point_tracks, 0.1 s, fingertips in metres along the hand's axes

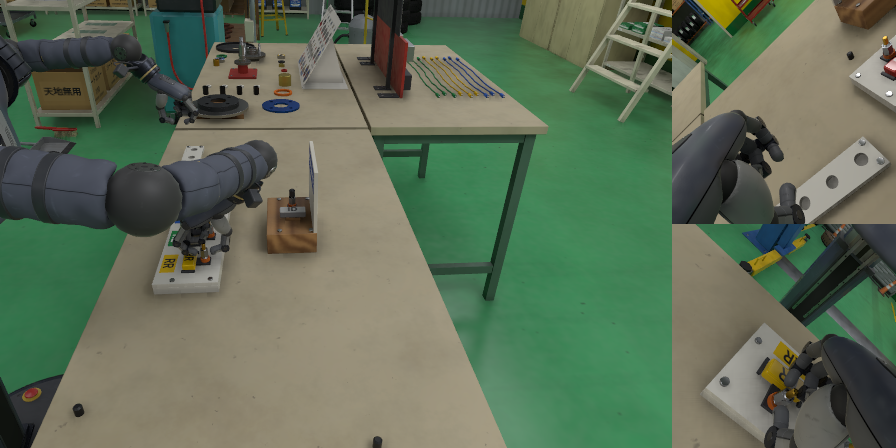R -259 61 990, -9 86 51, -97 5 -25, 11, tips 17 29 106, 18 66 108, 6 44 74, -10 40 66, -21 39 60. L -417 -264 1348, 2 85 53, -100 1 3, 14, tips 17 -27 106, 18 -67 108, 7 -44 74, -10 -40 66, -21 -39 60. Base. Camera 621, 3 -85 -52
0: (200.2, 200.6, 0.929)
1: (211.3, 253.7, 0.994)
2: (195.1, 254.7, 0.987)
3 thumb: (0.017, 0.029, 0.106)
4 index: (0.018, 0.066, 0.108)
5 middle: (0.006, 0.044, 0.074)
6 ring: (-0.010, 0.040, 0.066)
7 little: (-0.021, 0.039, 0.060)
10: (170.6, 79.5, 1.285)
11: (173.0, 124.4, 1.348)
12: (185.4, 124.3, 1.347)
13 thumb: (0.017, -0.027, 0.106)
14 index: (0.018, -0.067, 0.108)
15 middle: (0.007, -0.044, 0.074)
16 ring: (-0.010, -0.040, 0.066)
17 little: (-0.021, -0.039, 0.060)
base: (0.000, 0.000, 0.000)

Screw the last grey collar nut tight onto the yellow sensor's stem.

0: (200.2, 200.7, 0.929)
1: (209.4, 253.9, 0.993)
2: (197.0, 254.6, 0.988)
3 thumb: (0.017, 0.034, 0.106)
4 index: (0.018, 0.061, 0.108)
5 middle: (0.006, 0.043, 0.073)
7 little: (-0.021, 0.039, 0.059)
10: (170.6, 79.6, 1.285)
11: (173.0, 124.5, 1.349)
12: (185.4, 124.3, 1.348)
14 index: (0.017, -0.067, 0.108)
15 middle: (0.007, -0.044, 0.073)
